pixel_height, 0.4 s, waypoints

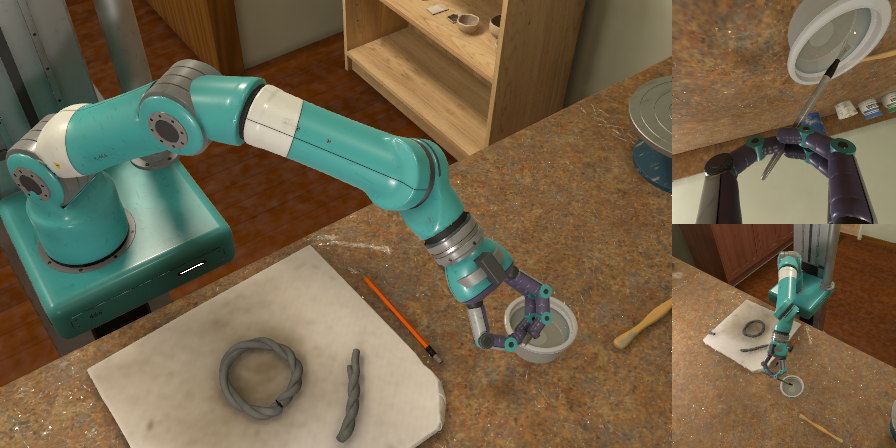R 182 695 475, 58 66 -47, 76 -23 61, 0, tips 0 -7 108, 10 0 107, -10 5 109. Camera 791, -3 73 69, 100 4 0

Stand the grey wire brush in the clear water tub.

R527347071503500500501t500504498i500499499m500492495
